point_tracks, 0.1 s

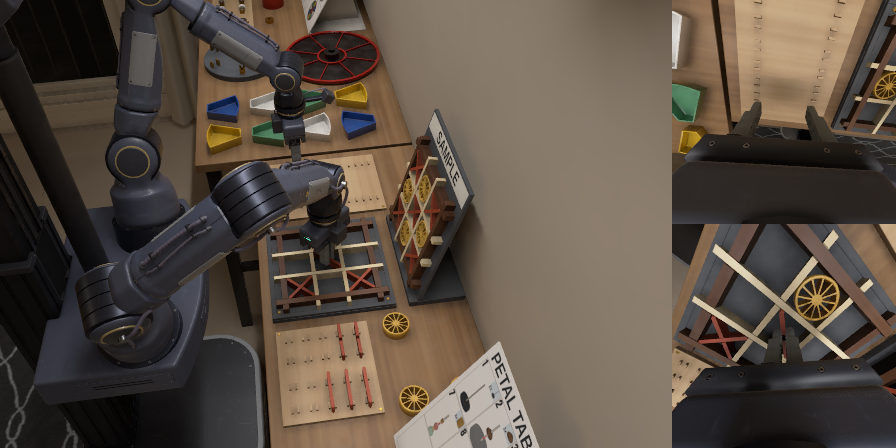R -20 72 1381, 3 70 71, 61 -58 54, 5. L -97 -166 1509, 3 70 72, 18 70 -69, 64. Base. Camera 1073, -3 -70 -72
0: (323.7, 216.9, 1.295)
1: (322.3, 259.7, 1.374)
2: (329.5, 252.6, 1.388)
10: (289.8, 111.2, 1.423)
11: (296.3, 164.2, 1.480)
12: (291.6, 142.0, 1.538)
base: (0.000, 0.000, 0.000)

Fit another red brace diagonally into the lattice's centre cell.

0: (323.7, 220.3, 1.302)
1: (323.1, 262.0, 1.382)
2: (328.8, 256.4, 1.393)
10: (289.7, 111.2, 1.422)
11: (296.2, 164.2, 1.480)
12: (291.5, 142.0, 1.537)
